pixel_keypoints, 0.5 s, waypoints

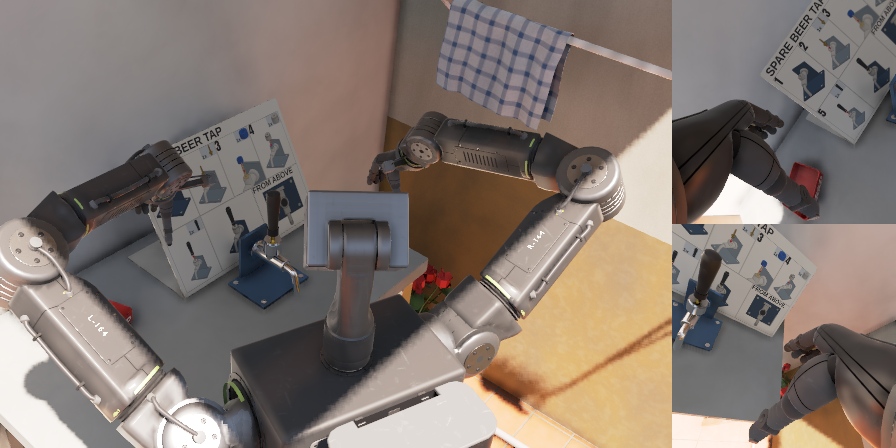R 95 -60 1515, -6 80 60, -48 -55 68, 81, tips 13 -10 103, 18 89 104, 3 90 105, -11 90 102, -24 88 86. L -316 -2 1393, -6 80 60, 48 55 -68, 81, tips 13 10 103, 18 -89 104, 3 -90 105, -11 -90 102, -24 -88 86. Base. Camera 1130, 6 -80 -60

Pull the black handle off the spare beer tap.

R555373501562473501536433501 L320412501334520501316474501 B555374561
